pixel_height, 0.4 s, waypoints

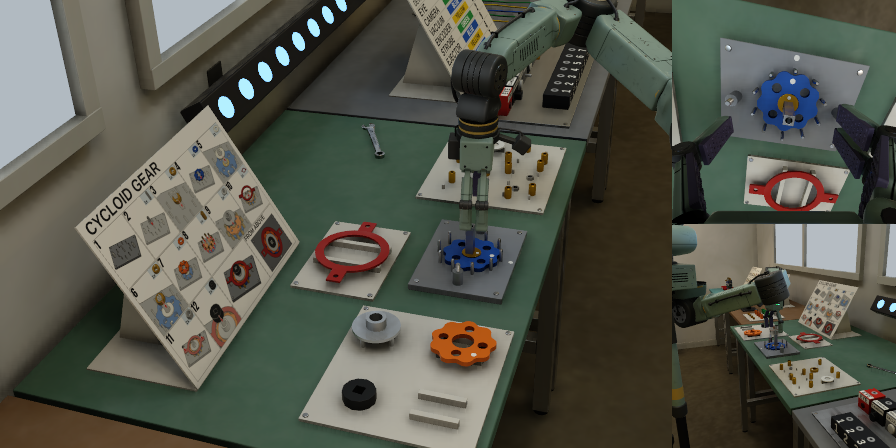R 191 813 1374, 0 100 0, -19 0 -98, 104. Base. Camera 912, -3 52 86, 100 6 0

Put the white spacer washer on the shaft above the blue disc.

R483160108500518500451 B500500500
